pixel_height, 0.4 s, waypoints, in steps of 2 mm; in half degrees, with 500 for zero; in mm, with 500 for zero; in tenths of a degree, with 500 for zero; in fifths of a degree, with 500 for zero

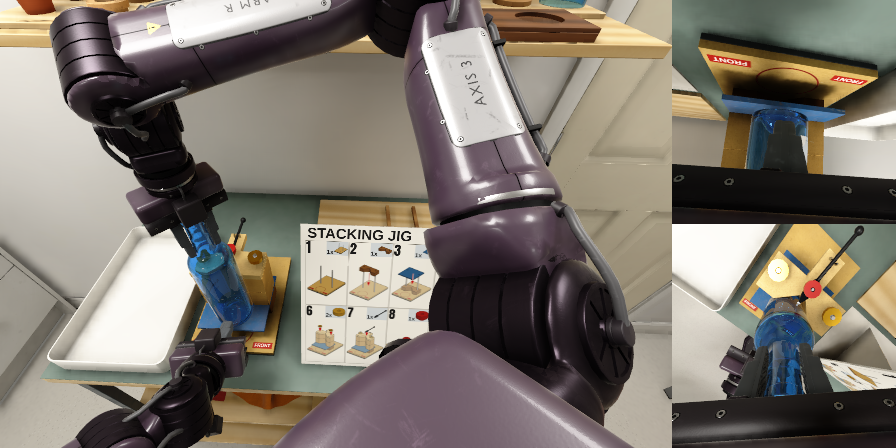R -213 375 320, 1 100 0, 75 -1 66, 31. L -213 578 271, -7 58 81, -100 0 -9, 0. Base. Head -49 46. Camera 1513, 0 72 69, 100 0 0

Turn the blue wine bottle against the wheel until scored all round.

R201240569500500500485 L226326468500500500501
